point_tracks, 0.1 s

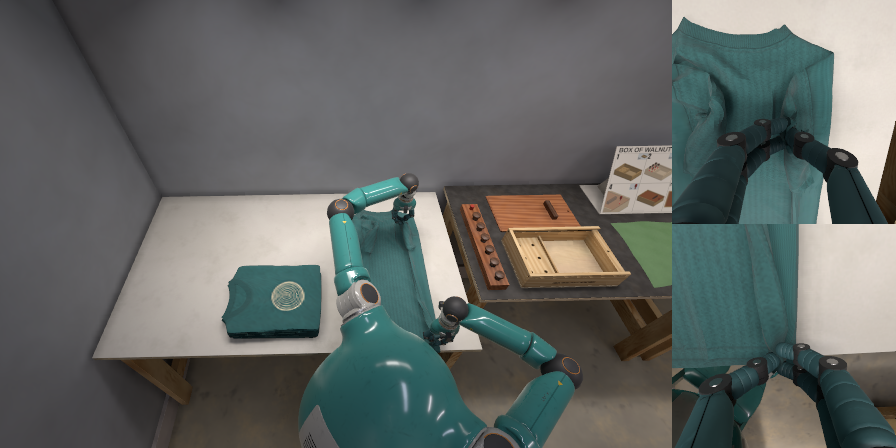R 348 398 1178, 0 64 77, 100 -1 1, 0, tips 0 -13 143, 12 -1 145, -12 -2 144. L 280 -18 1470, 3 58 82, 100 -1 -3, 0, tips 0 7 145, 12 -4 146, -12 -4 146. Base. Camera 1201, -1 -65 -76
0: (444.7, 324.3, 1.086)
1: (433.3, 338.9, 1.178)
2: (439.2, 338.8, 1.178)
3: (0.000, -0.013, 0.143)
4: (0.012, -0.001, 0.145)
5: (-0.012, -0.002, 0.144)
10: (403.9, 201.1, 1.372)
11: (402.6, 218.7, 1.470)
12: (397.9, 218.7, 1.471)
13: (0.000, 0.007, 0.145)
14: (0.012, -0.004, 0.146)
15: (-0.012, -0.004, 0.146)
base: (0.000, 0.000, 0.000)

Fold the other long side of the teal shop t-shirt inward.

0: (442.2, 325.2, 1.090)
1: (431.1, 339.6, 1.182)
2: (436.8, 339.5, 1.182)
3: (0.000, 0.013, 0.128)
4: (0.012, -0.022, 0.131)
5: (-0.012, -0.022, 0.132)
10: (397.6, 203.8, 1.387)
11: (396.6, 221.4, 1.483)
12: (391.9, 221.5, 1.484)
13: (0.000, -0.024, 0.124)
14: (0.012, 0.022, 0.131)
15: (-0.012, 0.020, 0.132)
